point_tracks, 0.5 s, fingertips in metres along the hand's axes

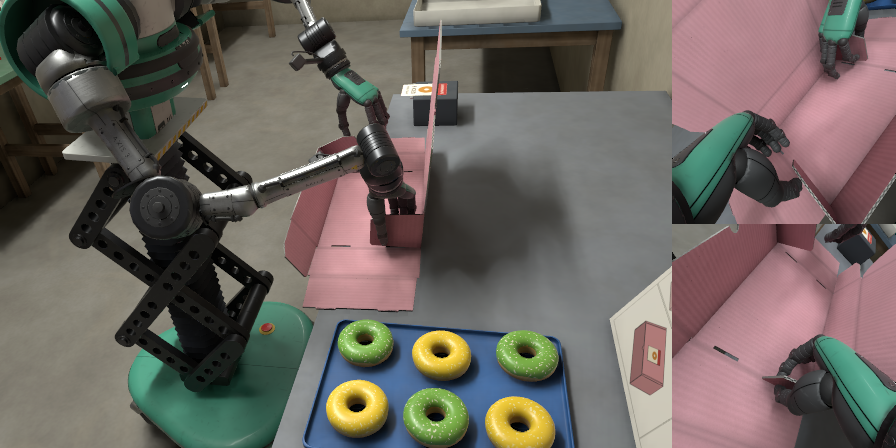R 87 24 1036, 7 92 39, 24 -40 89, 24, tips 14 41 123, 21 54 121, 4 108 126, -12 109 120, -28 79 109. L 50 -192 1228, 5 86 52, -85 -24 48, 44, tips 15 -17 124, 21 -76 125, 4 -76 125, -12 -77 121, -28 -78 110. Base. Camera 1442, -10 -82 -56
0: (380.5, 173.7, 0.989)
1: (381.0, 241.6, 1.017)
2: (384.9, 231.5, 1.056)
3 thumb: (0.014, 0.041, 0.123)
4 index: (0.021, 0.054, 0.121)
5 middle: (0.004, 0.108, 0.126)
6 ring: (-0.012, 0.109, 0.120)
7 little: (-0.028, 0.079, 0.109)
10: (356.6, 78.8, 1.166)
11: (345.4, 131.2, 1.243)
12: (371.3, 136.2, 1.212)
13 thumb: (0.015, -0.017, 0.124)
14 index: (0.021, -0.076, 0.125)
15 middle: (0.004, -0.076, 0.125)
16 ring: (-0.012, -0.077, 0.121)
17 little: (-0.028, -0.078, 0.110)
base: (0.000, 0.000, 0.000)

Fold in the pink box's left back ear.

0: (381.2, 178.7, 0.998)
1: (381.0, 244.8, 1.028)
2: (383.5, 238.5, 1.055)
3 thumb: (0.018, 0.054, 0.118)
4 index: (0.021, 0.046, 0.118)
5 middle: (0.002, 0.111, 0.125)
6 ring: (-0.012, 0.110, 0.120)
10: (367.5, 65.9, 1.216)
11: (364.7, 119.7, 1.287)
12: (383.8, 122.4, 1.238)
13 thumb: (0.016, -0.017, 0.125)
17 little: (-0.028, -0.079, 0.110)
